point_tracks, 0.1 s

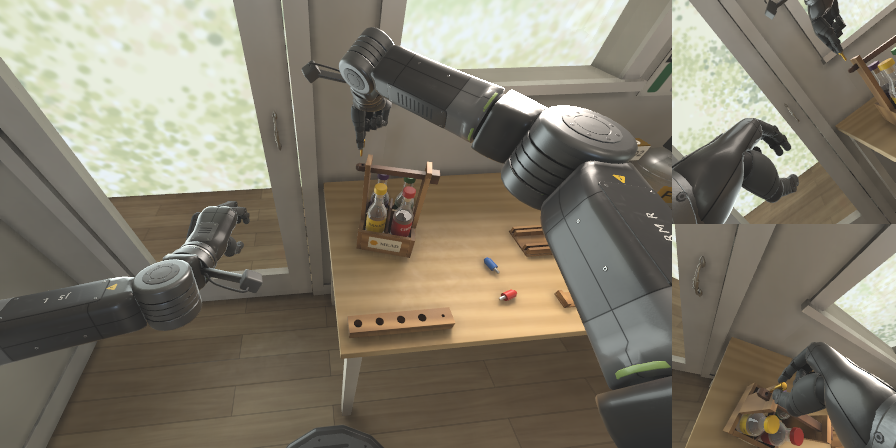R 60 -194 662, 0 70 71, 23 -69 68, 2, tips 15 35 124, 16 59 126, 6 44 71, -9 40 62, -21 39 57. L -197 17 584, 3 14 99, -3 99 -14, 36, tips 15 -21 124, 24 -72 126, 6 -72 125, -10 -40 66, -21 -39 59. Base. Head -5 46. Camera 654, 0 -69 -72
0: (364.2, 85.8, 0.576)
1: (359.9, 142.0, 0.654)
2: (361.4, 137.4, 0.669)
3: (0.015, 0.035, 0.124)
4: (0.016, 0.059, 0.126)
5: (0.006, 0.044, 0.071)
6: (-0.009, 0.040, 0.062)
7: (-0.021, 0.039, 0.057)
10: (212.5, 223.3, 0.465)
11: (238.1, 244.9, 0.580)
12: (240.2, 217.7, 0.588)
13: (0.015, -0.021, 0.124)
14: (0.024, -0.072, 0.126)
15: (0.006, -0.072, 0.125)
16: (-0.010, -0.040, 0.066)
17: (-0.021, -0.039, 0.059)
base: (0.000, 0.000, 0.000)
head: (-0.089, 0.802)

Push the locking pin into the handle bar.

0: (366.2, 88.5, 0.579)
1: (361.6, 143.7, 0.659)
2: (363.0, 139.4, 0.672)
3: (0.015, 0.037, 0.124)
4: (0.016, 0.056, 0.125)
5: (0.006, 0.044, 0.070)
6: (-0.010, 0.040, 0.062)
10: (213.4, 223.4, 0.464)
11: (238.7, 244.9, 0.579)
12: (240.9, 217.9, 0.587)
13: (0.015, -0.020, 0.124)
